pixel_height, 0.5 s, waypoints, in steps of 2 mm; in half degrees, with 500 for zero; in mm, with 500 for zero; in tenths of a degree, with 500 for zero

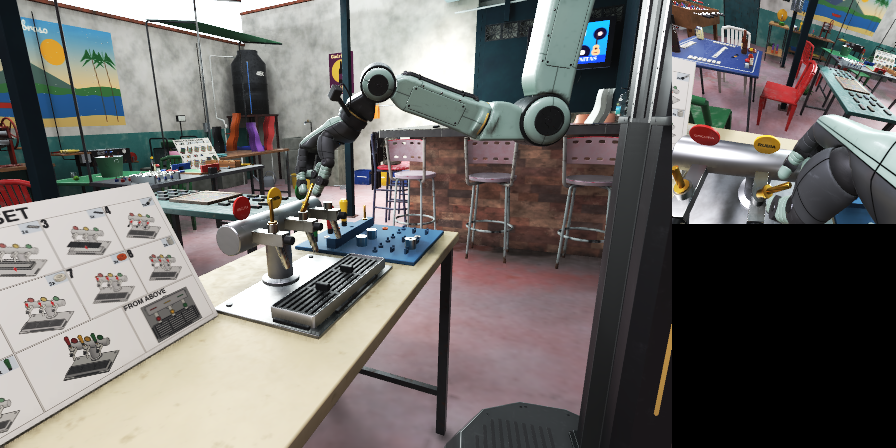R -61 140 859, -22 94 -25, -69 3 73, 13, tips 19 34 149, 21 78 150, 8 53 90, -14 49 80. Base. Camera 1149, -1 25 97, 100 4 0

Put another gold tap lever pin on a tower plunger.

R310187504500500500495t500504500i500495500m500500500r500500500 B500500500
